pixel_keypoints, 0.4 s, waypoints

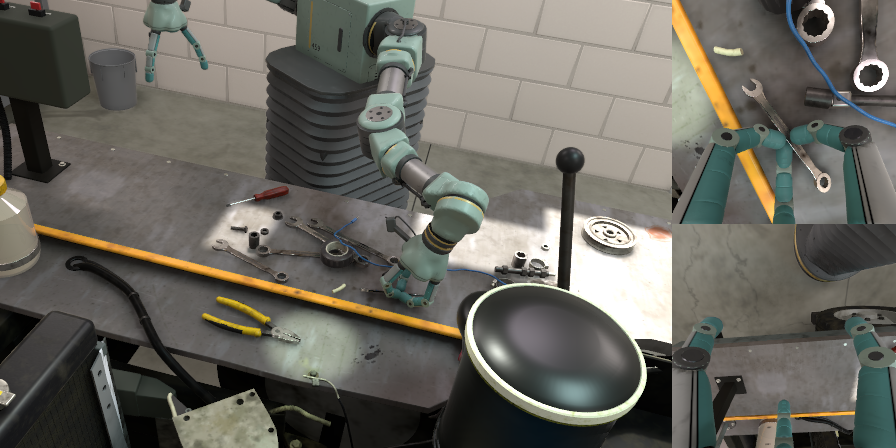R -397 -381 1435, -9 79 60, 65 50 -57, 142, tips 0 -82 147, 71 41 147, -71 41 147. L 119 139 1153, -39 70 60, 19 -58 80, 4, tips 0 16 133, 6 -4 132, -6 -4 132. Camera 796, 9 -80 -60

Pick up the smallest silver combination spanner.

R329185500 L591538495562597494561606497t500496498i496503497m503501498
